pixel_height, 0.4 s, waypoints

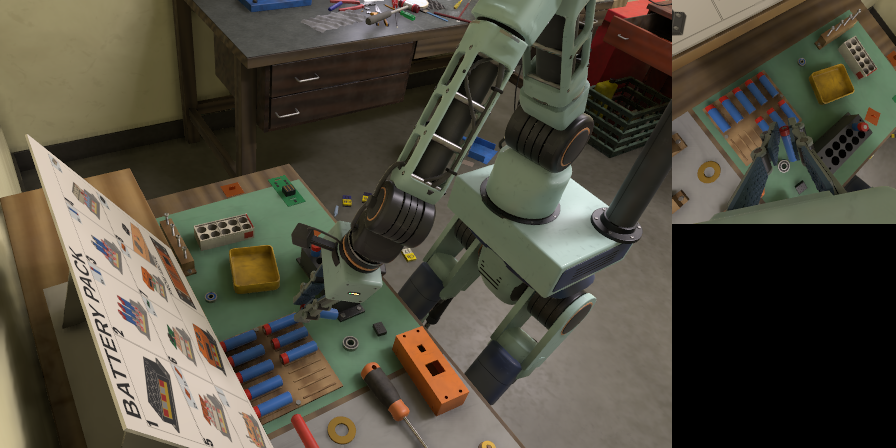R 24 688 562, -36 91 20, -12 -26 96, 17. Base. Camera 795, 7 67 74, 99 -11 0

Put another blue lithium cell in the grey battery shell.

R316265130515541554492 B500500500
